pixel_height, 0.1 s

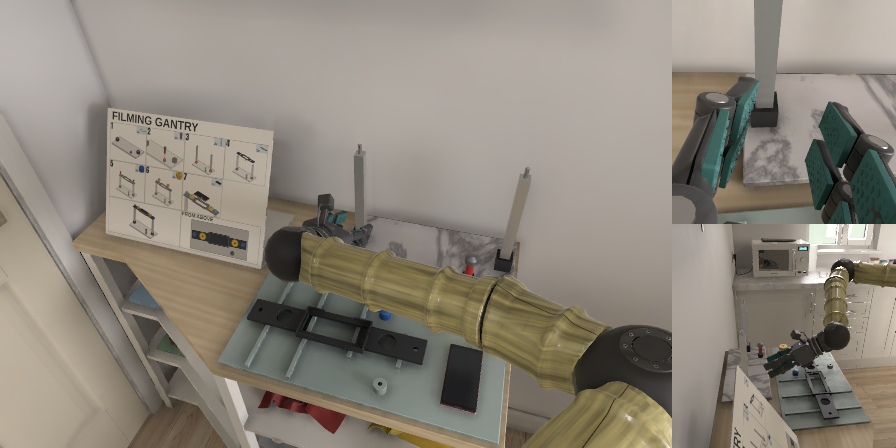R 0 641 710, 40 50 77, 83 15 -54, 47. Camera 765, -3 66 75, 100 5 0

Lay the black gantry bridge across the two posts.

R348237120493514512502
